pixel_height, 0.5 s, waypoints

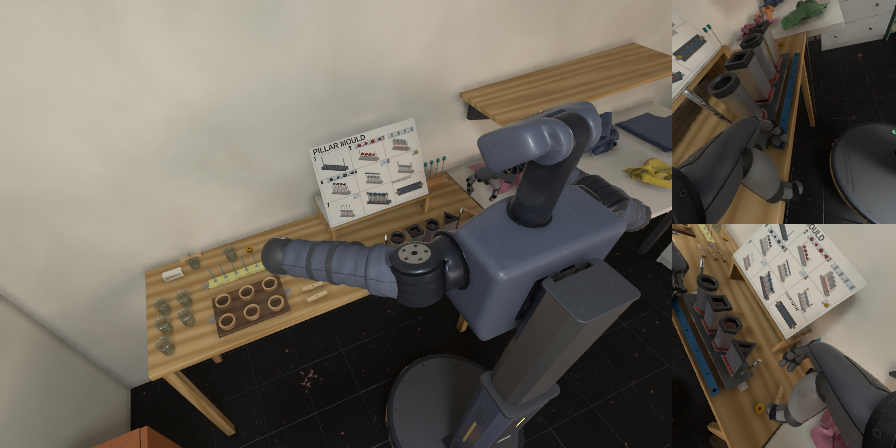R 436 882 945, 0 100 1, -78 0 62, 57, tips 15 11 124, 24 83 125, 6 83 125, -10 40 66, -21 39 60. L 95 1068 731, 15 96 -25, -61 -11 -78, 65, tips 15 -7 124, 23 -86 125, 8 -88 125, -10 -40 66, -21 -39 60. Base. Camera 1097, -6 72 69, 100 8 0

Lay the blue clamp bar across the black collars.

R480193215t500501500i500500500m500500500r500500500l500500500 L370286024498500501499t500500500i500500500m497503502r500500500l500500500 B500500500
